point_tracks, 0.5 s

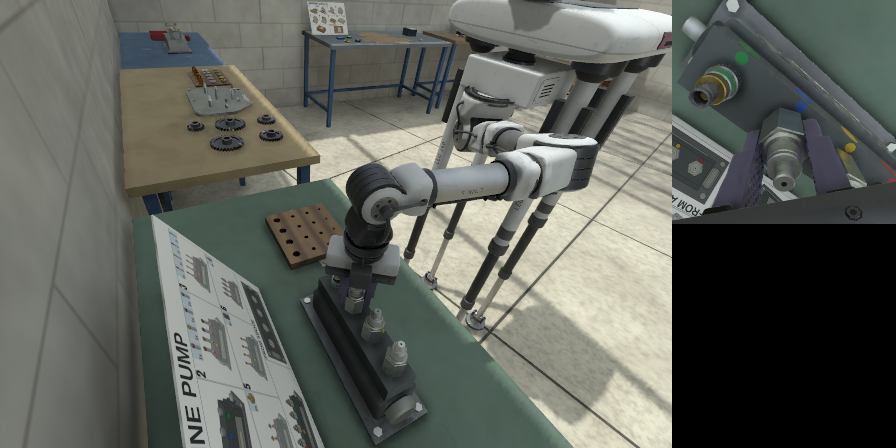R 35 131 567, -8 77 64, 99 15 -6, 32. Base. Camera 596, 8 -77 -64
0: (363.3, 248.2, 0.490)
1: (340.1, 293.6, 0.569)
2: (368.7, 298.5, 0.565)
base: (0.000, 0.000, 0.000)

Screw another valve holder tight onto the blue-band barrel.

0: (363.2, 248.1, 0.491)
1: (350.1, 287.6, 0.581)
2: (358.8, 304.9, 0.553)
